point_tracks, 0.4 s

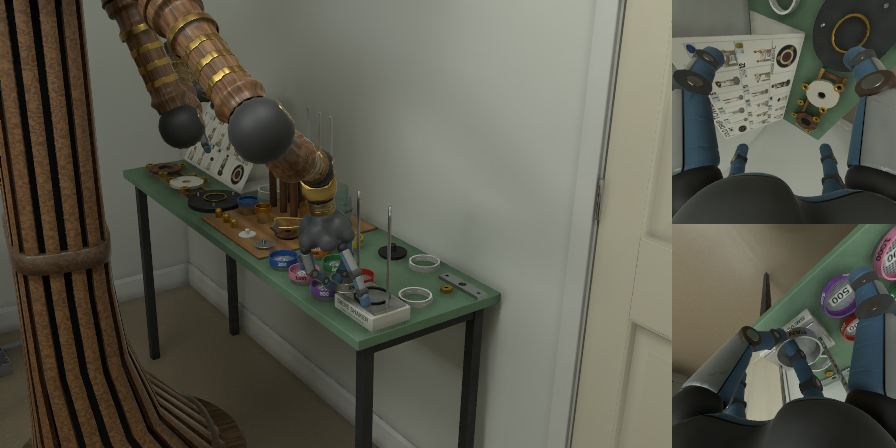R -7 129 1966, 13 88 46, 79 -37 49, 0, tips 0 -8 178, 116 0 177, 0 8 178, -116 0 177. L -392 -312 2651, 19 56 81, 11 81 -58, 195, tips 0 110 179, 110 0 179, 0 -110 179, -110 0 179. Base. Camera 951, 0 -93 -37
0: (325.0, 234.0, 1.911)
1: (328.5, 282.6, 1.961)
2: (335.6, 279.0, 1.971)
3: (0.000, -0.008, 0.178)
4: (0.116, 0.000, 0.177)
5: (0.000, 0.008, 0.178)
6: (-0.116, 0.000, 0.177)
10: (192.5, 92.7, 2.554)
11: (206.0, 146.5, 2.588)
12: (204.4, 93.9, 2.713)
13: (0.000, 0.110, 0.179)
14: (0.110, 0.000, 0.179)
15: (0.000, -0.110, 0.179)
16: (-0.110, 0.000, 0.179)
base: (0.000, 0.000, 0.000)

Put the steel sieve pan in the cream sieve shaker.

0: (350.6, 238.4, 1.919)
1: (353.5, 286.4, 1.970)
2: (360.5, 282.7, 1.980)
3: (0.000, 0.005, 0.170)
5: (0.000, -0.014, 0.163)
10: (192.6, 92.8, 2.554)
11: (206.2, 146.6, 2.589)
12: (204.5, 94.0, 2.714)
